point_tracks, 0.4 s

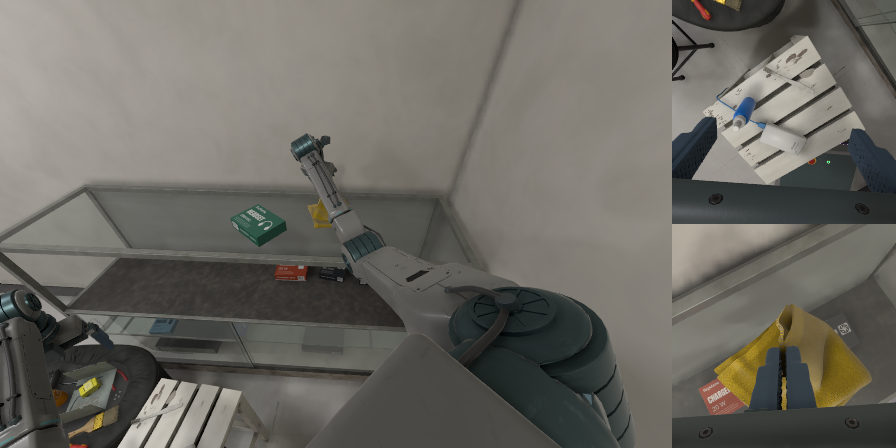R -31 -152 906, 29 35 89, 88 27 -39, 4. L -626 332 586, 0 78 62, 75 -41 52, 110. Camera 1617, 0 -78 -62
0: (315.0, 164.5, 0.799)
1: (323.9, 181.9, 0.910)
2: (329.4, 183.2, 0.901)
10: (39.6, 335.5, 0.512)
11: (110.0, 342.1, 0.620)
12: (39.9, 380.2, 0.552)

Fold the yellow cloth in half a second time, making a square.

0: (307.9, 169.0, 0.813)
1: (317.7, 185.9, 0.924)
2: (322.4, 186.5, 0.917)
10: (39.5, 335.7, 0.512)
11: (109.9, 342.1, 0.621)
12: (39.9, 380.2, 0.553)
